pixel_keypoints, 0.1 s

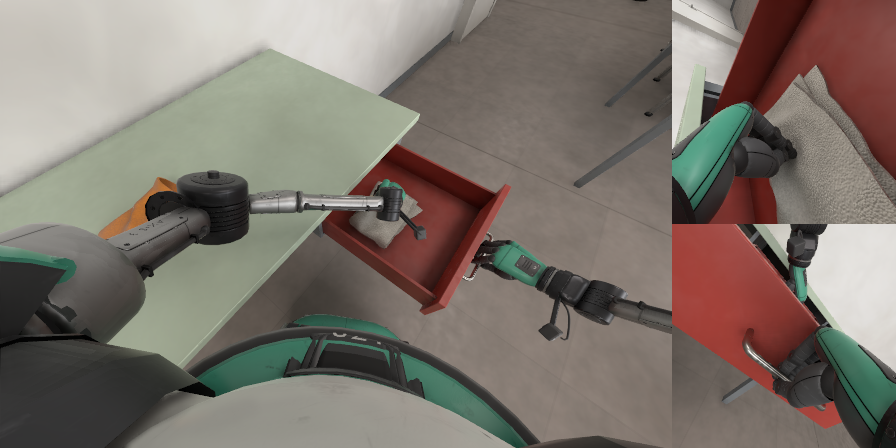R 378 98 603, -19 6 98, -71 -70 -9, 0, tips 14 39 124, 20 50 126, 4 47 124, -13 53 122, -28 49 109. L 146 -53 701, -24 25 94, -65 67 -35, 0, tips 13 -51 121, 21 -45 124, 4 -51 126, -13 -47 122, -27 -49 109. Base. Head 9 54. Camera 1278, -2 -48 -88

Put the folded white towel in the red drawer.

R682560501641555501636548501t499515495i499491497m500498499r501498499 L562449507540474506544468506t508468479i496521488m502512494r500500500l500500500 B500500500
